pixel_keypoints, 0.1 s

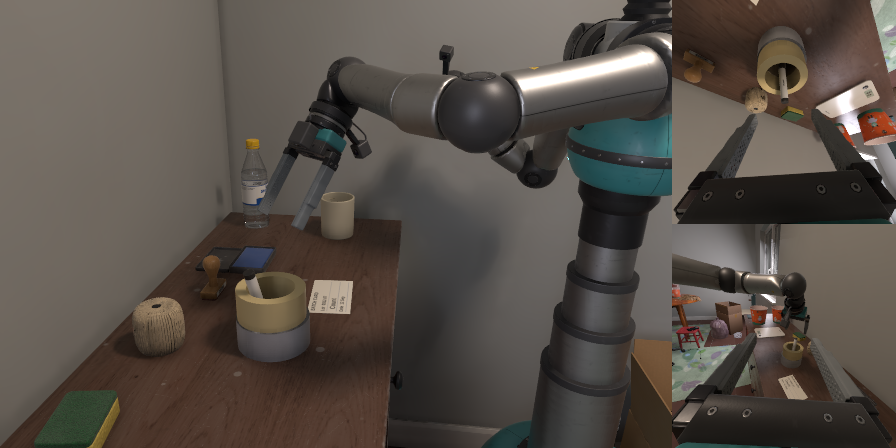R 145 -220 1004, -50 37 -78, -87 -19 47, 80. L -81 -16 802, -44 89 -8, 65 26 -72, 80. Camera 477, 0 -94 -35

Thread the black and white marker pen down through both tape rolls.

R598307500601327500551321500 L484363500469480500430458500
